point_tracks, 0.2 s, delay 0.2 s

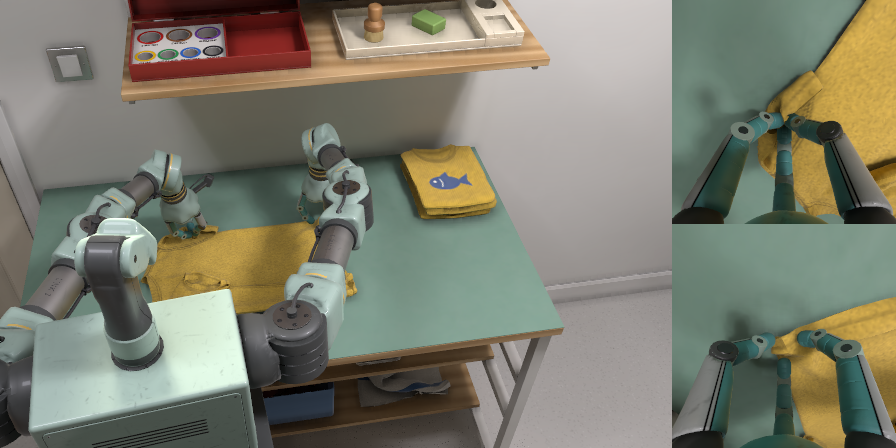R -36 -12 1717, -1 72 70, -55 58 -61, 31, tips 0 -20 147, 22 13 147, -21 12 147. L -352 16 1671, 7 55 83, 96 19 -21, 1, tips 0 9 147, 7 -4 148, -8 -4 148. Base. Camera 1993, 1 -71 -70
0: (320.4, 181.8, 1.634)
1: (326.3, 212.5, 1.733)
2: (314.8, 224.2, 1.702)
3: (0.000, -0.020, 0.147)
4: (0.022, 0.013, 0.147)
5: (-0.021, 0.012, 0.147)
10: (176.8, 201.0, 1.571)
11: (194.0, 230.4, 1.668)
12: (186.0, 228.7, 1.673)
13: (0.000, 0.009, 0.147)
14: (0.007, -0.004, 0.148)
15: (-0.008, -0.004, 0.148)
base: (0.000, 0.000, 0.000)

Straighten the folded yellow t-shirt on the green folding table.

0: (320.4, 182.5, 1.635)
1: (324.5, 215.0, 1.729)
2: (316.7, 222.9, 1.708)
3: (0.000, -0.011, 0.147)
4: (0.016, 0.010, 0.147)
5: (-0.014, 0.008, 0.147)
10: (176.9, 201.0, 1.571)
11: (200.8, 231.8, 1.665)
12: (179.4, 227.2, 1.677)
13: (0.000, -0.019, 0.129)
14: (-0.026, 0.015, 0.118)
15: (0.027, 0.016, 0.118)
